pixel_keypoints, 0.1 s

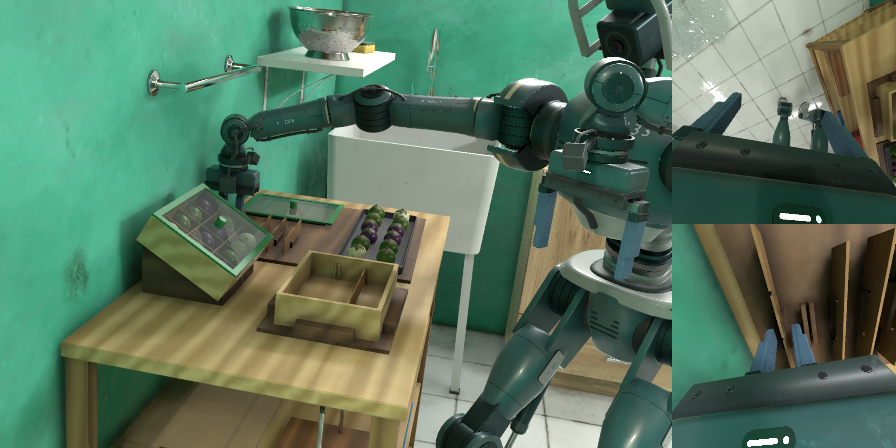R -236 -3 1689, -9 95 30, 98 14 -14, 22. L 306 36 946, -9 95 30, -61 -29 74, 110. Base. Camera 1318, 9 -95 -30

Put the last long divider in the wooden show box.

R397418500390495499398497501 L760402500 B500500500
